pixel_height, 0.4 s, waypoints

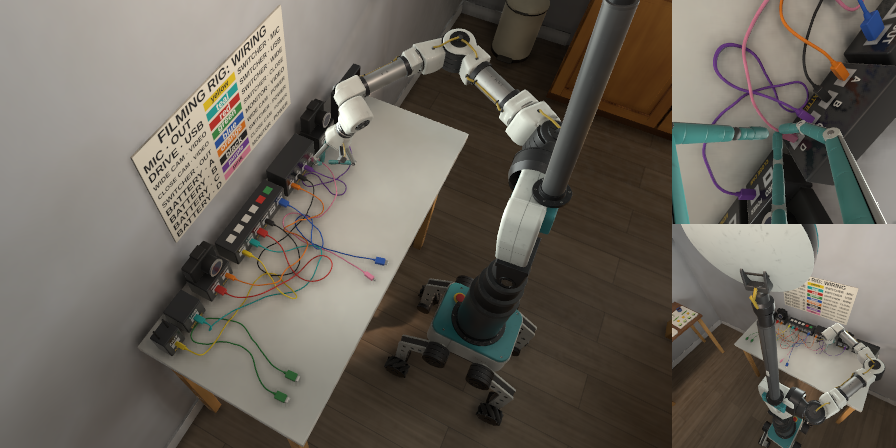R -49 1319 1076, -39 91 16, -84 -42 35, 18, tips 0 -29 167, 6 -6 197, -7 -8 197. Base. Camera 1367, 0 85 53, 100 0 0

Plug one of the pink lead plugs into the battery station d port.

R315158050500501500503t500500500i494517502m504518501 B500500500
